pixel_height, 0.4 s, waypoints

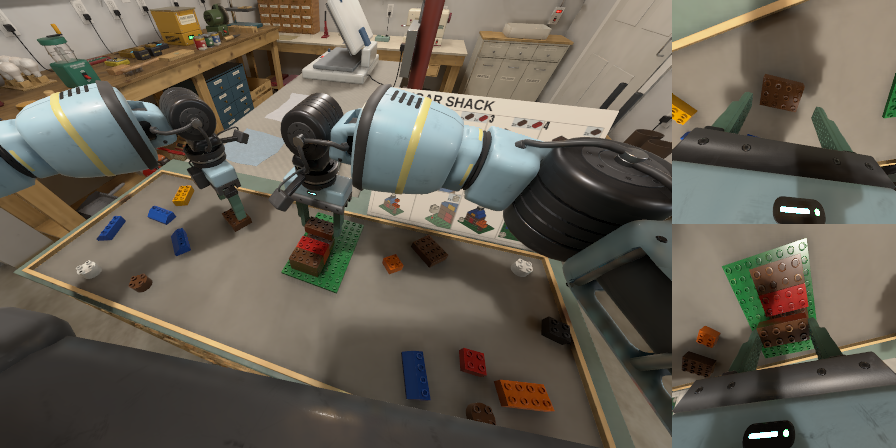R -31 355 308, 0 100 0, -92 0 39, 63. L -251 374 391, 0 100 0, 69 0 -72, 84. Base. Head 10 49. Camera 442, 0 75 66, 100 0 0

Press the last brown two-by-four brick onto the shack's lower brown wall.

R318224081500495501490 L229202067500501500500 B500500500
